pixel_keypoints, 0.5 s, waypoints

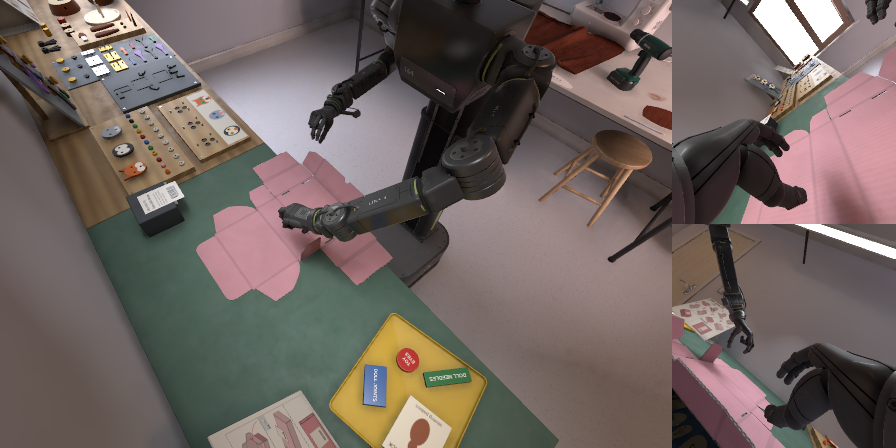R -58 -280 1073, -36 93 12, -30 1 -95, 35, tips 13 16 104, 20 63 105, 6 63 105, -8 34 55, -18 32 50. L -111 -1 894, -30 39 87, 80 60 0, 49, tips 12 -9 105, 20 -70 106, 5 -70 105, -8 -34 56, -18 -33 50. Base. Camera 1629, 4 -56 -83

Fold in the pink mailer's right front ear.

R496313529486367542478362537t500500500i500500500m500500500l500500499 L468469500t500499500i500499500m500500500r500499500l501500500 B500500500
